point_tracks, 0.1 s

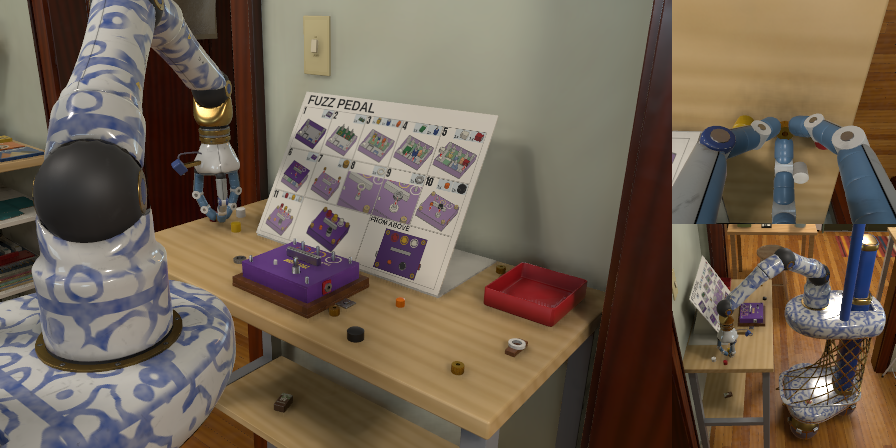R -235 -21 1255, 0 94 34, -34 -32 89, 10, tips 0 -12 146, 12 7 146, -11 6 146. Base. Camera 432, 0 -94 -34
0: (215.3, 154.8, 1.215)
1: (220.7, 214.8, 1.242)
2: (218.1, 210.4, 1.269)
3: (0.000, -0.012, 0.146)
4: (0.012, 0.007, 0.146)
5: (-0.011, 0.006, 0.146)
base: (0.000, 0.000, 0.000)

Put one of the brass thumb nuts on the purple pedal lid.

0: (217.0, 144.0, 1.176)
1: (223.3, 205.2, 1.209)
2: (219.2, 202.6, 1.225)
3: (0.000, -0.006, 0.144)
4: (0.003, 0.002, 0.142)
5: (-0.003, 0.002, 0.142)
